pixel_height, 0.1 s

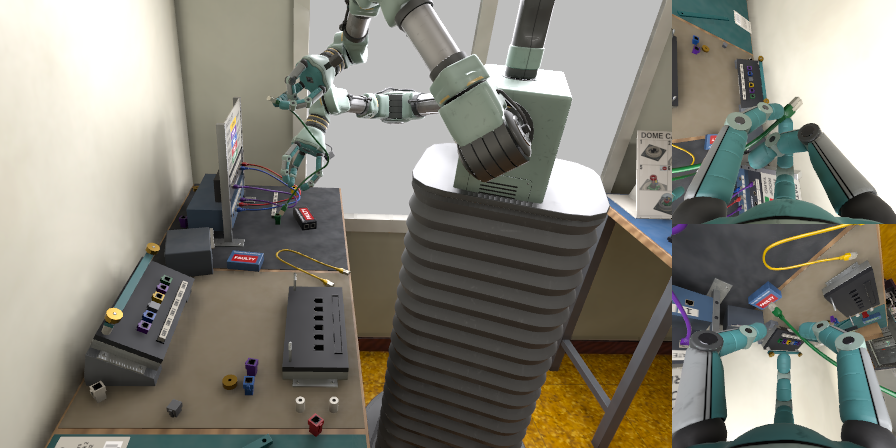R -83 494 1120, -31 78 -55, 34 -45 -83, 42, tips 0 -31 144, 25 14 147, -25 14 146. L -105 254 1001, -63 40 -67, -30 -92 -26, 15, tips 0 -28 101, 10 -3 147, -8 -2 146. Base. Camera 697, 2 48 88, 100 -5 0

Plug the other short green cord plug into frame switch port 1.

R294181203500500500492t500513494i500500500m500500500 L280100442500500500485t500500500i491501496m509501496 B500500500
